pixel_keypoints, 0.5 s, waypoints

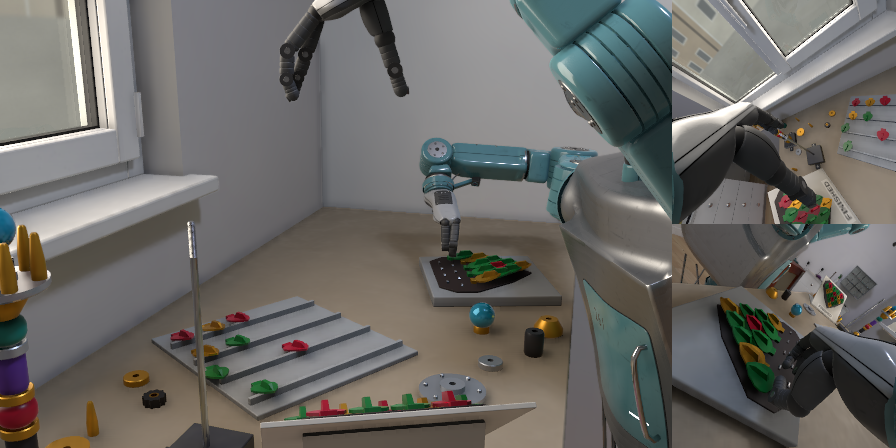R 233 67 1397, 7 99 15, -8 16 -98, 6, tips 18 31 107, 18 62 108, 6 43 73. L 12 -149 748, 1 97 26, 100 -3 6, 96, tips 15 12 123, 21 -106 124, 4 -106 125. Base. Camera 464, -1 -97 -26

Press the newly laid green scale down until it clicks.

R610477503611562500613565505t500500500i500500500m500501502 L509130500 B500500500
